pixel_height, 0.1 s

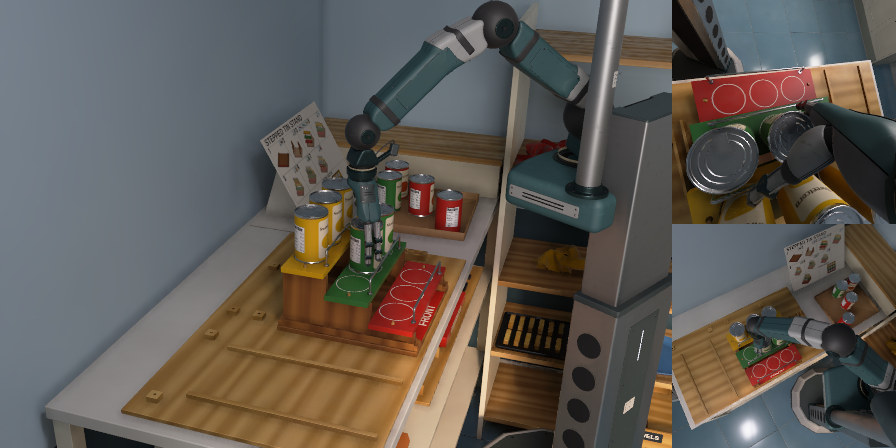R 66 759 1683, -17 80 58, 22 60 -77, 96, tips 20 -13 123, 26 142 98, 4 145 110. Base. Camera 969, 0 41 91, 100 -1 0

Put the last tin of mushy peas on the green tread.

R361216234t500500500i500499501m500500500 B500500500
